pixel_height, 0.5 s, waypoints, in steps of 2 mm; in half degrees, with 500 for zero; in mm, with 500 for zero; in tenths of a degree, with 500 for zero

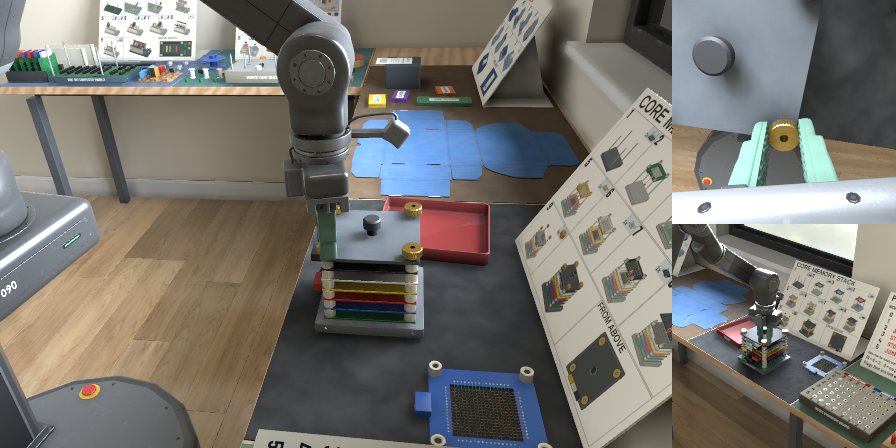R -26 363 575, 0 100 0, 12 0 -99, 23. Base. Camera 1241, -2 50 86, 100 4 0

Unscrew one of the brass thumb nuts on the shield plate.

R326243439500411500477 B500500500
